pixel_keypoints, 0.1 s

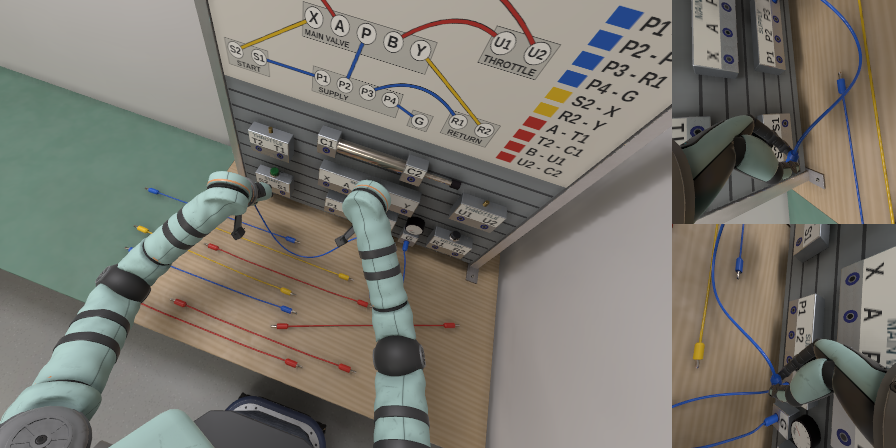R 83 28 775, 37 65 66, -30 -59 75, 1, tips 12 30 104, 13 51 106, 6 37 54. L -210 -62 785, -50 10 86, -78 38 -50, 2, tips 12 -29 104, 15 -49 106, 6 -38 53. Base. Camera 809, 11 -49 -86

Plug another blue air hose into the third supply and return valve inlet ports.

R530464470545517483542513475t502514495i502485495m500501499 L450455468432468480437465475t502488496i500513495m500500500 B500500500
